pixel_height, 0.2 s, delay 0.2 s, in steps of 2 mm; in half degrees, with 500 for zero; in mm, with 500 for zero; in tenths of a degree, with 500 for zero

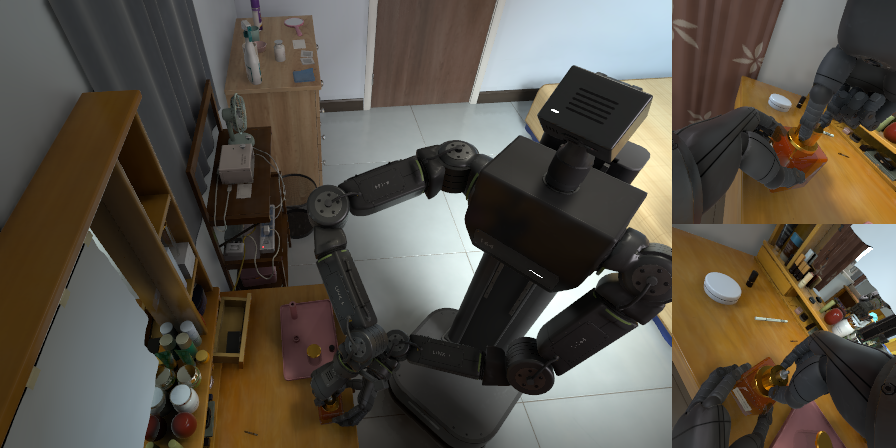R -21 964 312, 0 100 1, -89 1 -46, 13, tips 11 21 104, 13 55 105, 5 37 53, -8 34 48, -18 35 43. L -5 1010 315, -91 40 -12, -13 1 99, 52, tips 13 -10 105, 17 -75 107, 4 -74 106, -10 -75 102, -23 -72 92. Base. Camera 1805, 0 75 66, 100 0 0

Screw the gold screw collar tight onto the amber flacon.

R328398421500495501504t502497500i503505500m500500500r500500500l500499500 L335403397500500500485t498458486i500512501m500521497r500507500l499499500 B500500500
